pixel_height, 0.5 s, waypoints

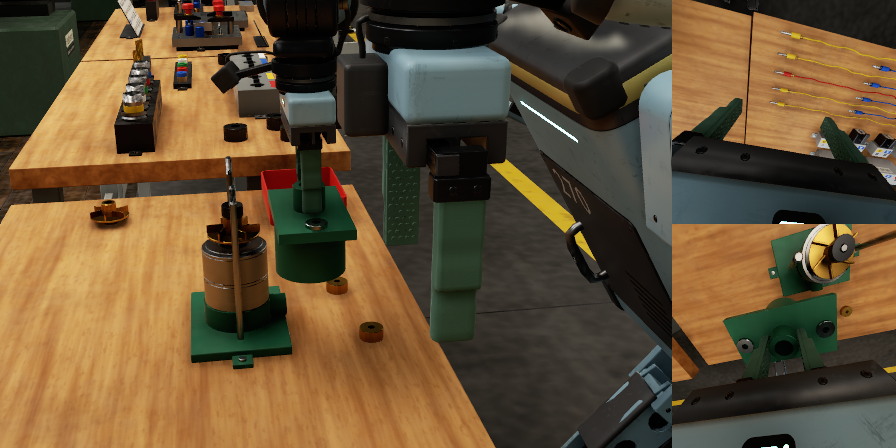R -33 313 883, 1 100 0, -15 0 99, 36. L 46 189 419, 0 100 0, 13 0 -99, 110. Base. Camera 516, 0 37 93, 100 1 0

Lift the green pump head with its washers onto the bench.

R308292116500499501491 L423263327 B500500500
